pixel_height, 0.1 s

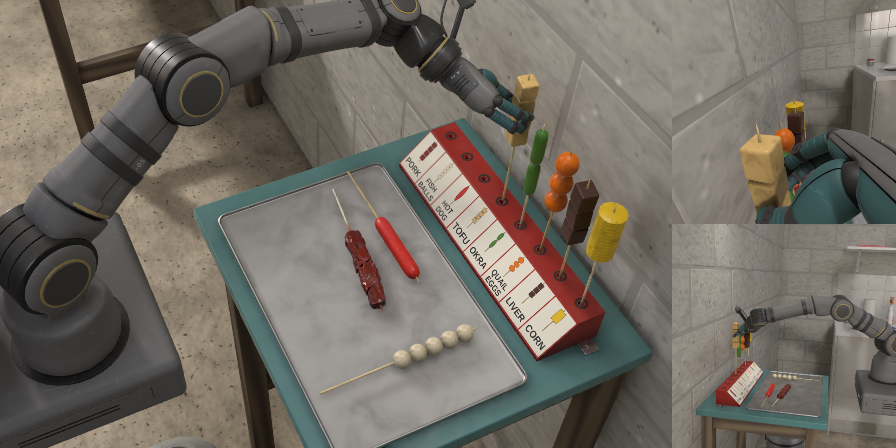R 247 850 917, 77 62 17, 22 -1 -97, 21, tips 12 23 105, 20 57 106, 5 57 105. Base. Camera 1099, 0 77 64, 100 0 0

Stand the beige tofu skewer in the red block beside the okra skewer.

R516115237501500499485t501506499i500498500m500498500 B500500500
